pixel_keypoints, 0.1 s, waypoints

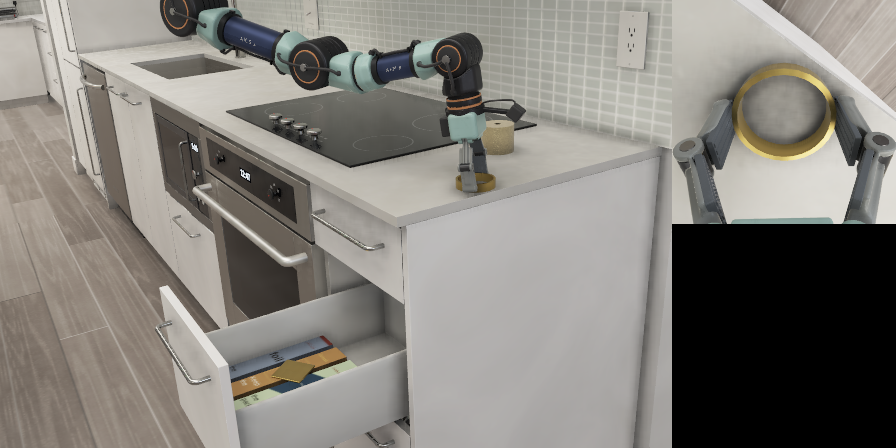R 261 -82 1333, 20 93 30, -42 36 -83, 73. Base. Camera 1347, -7 -93 -36

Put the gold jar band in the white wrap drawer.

R627327495641412490631430500 B500500500
